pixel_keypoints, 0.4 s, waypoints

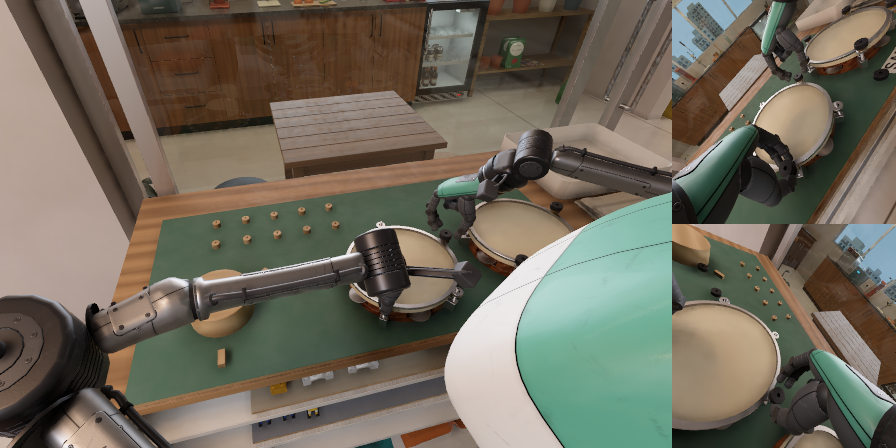R 226 9 725, 3 78 62, -72 -42 56, 31, tips 15 24 124, 24 70 125, 6 70 125, -10 41 61, -22 40 55. L 84 131 604, 1 78 63, -14 62 -77, 17, tips 16 -32 123, 24 -64 125, 6 -64 125, -9 -40 61, -21 -40 55. Base. Camera 569, -1 -77 -64

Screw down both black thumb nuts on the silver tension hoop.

R623428499625503521598504480t500500500i500500500m501500500r500500503l500500503 L554536499543618515553609484t502481493i498510497m499509497r500500497l500500498 B500500500
